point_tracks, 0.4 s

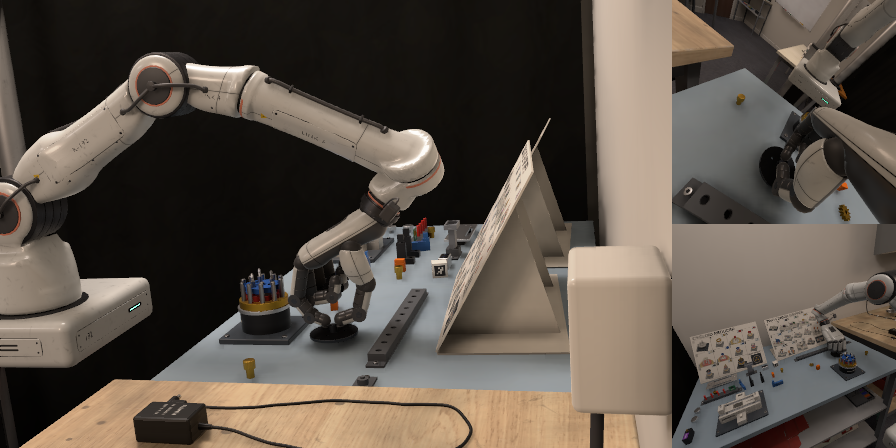R -5 164 1269, 6 98 19, -97 1 25, 0, tips 24 52 155, 26 79 157, 9 62 97, -14 57 87, -30 57 78. Base. Camera 424, -9 -98 -19
0: (327.6, 252.5, 1.246)
1: (338.1, 325.6, 1.266)
2: (326.0, 325.3, 1.271)
3: (0.024, 0.052, 0.155)
4: (0.026, 0.079, 0.157)
5: (0.009, 0.062, 0.097)
6: (-0.014, 0.057, 0.087)
7: (-0.030, 0.057, 0.078)
base: (0.000, 0.000, 0.000)

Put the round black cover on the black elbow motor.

0: (314.9, 201.6, 1.239)
1: (325.8, 275.9, 1.259)
2: (314.0, 275.6, 1.266)
3: (0.024, 0.055, 0.154)
4: (0.027, 0.075, 0.155)
5: (0.009, 0.063, 0.096)
6: (-0.015, 0.058, 0.085)
7: (-0.030, 0.057, 0.077)
